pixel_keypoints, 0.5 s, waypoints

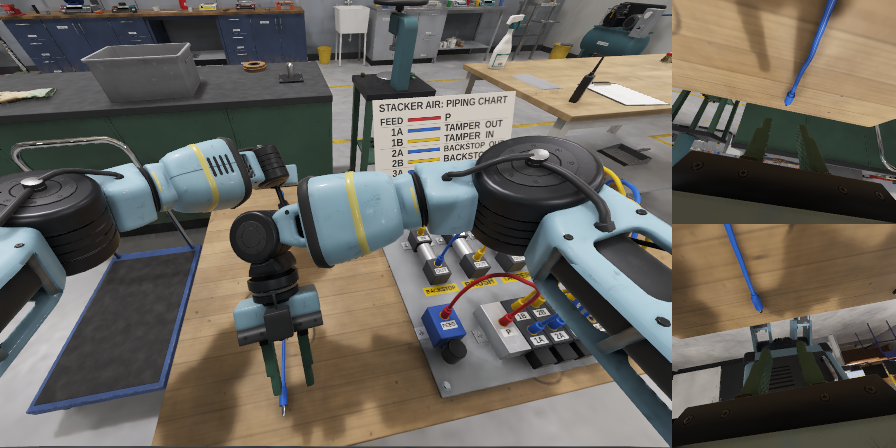R -61 220 346, 18 98 3, 97 -18 17, 34. L -165 -117 707, -12 0 99, -99 11 -12, 34. Base. Head 0 46. Camera 495, 0 -69 -72

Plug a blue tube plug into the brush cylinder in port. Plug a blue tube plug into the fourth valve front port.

R433628629423749603458739592 L435440552432445543450442542 B500500500
